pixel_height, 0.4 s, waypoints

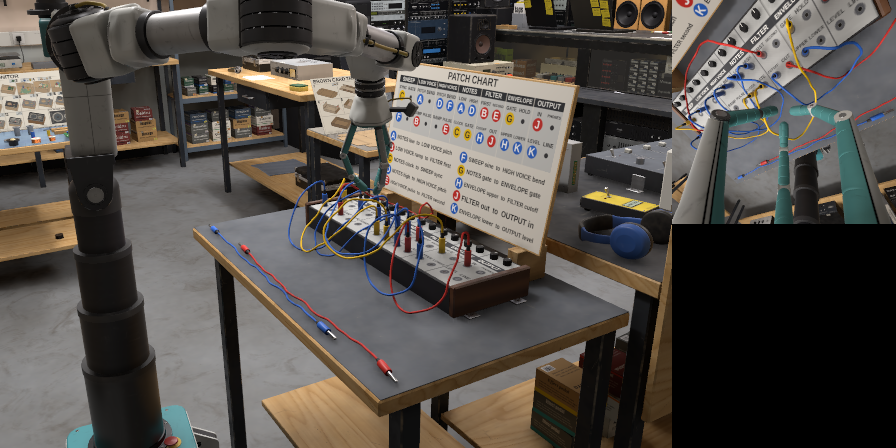R 68 398 1350, 3 99 17, -61 15 -78, 21, tips 0 -17 199, 15 8 198, -14 8 199. Base. Camera 607, -1 34 94, 100 2 0

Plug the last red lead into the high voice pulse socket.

R311190183531451493504t500498500i502502501m498502501 B500500500
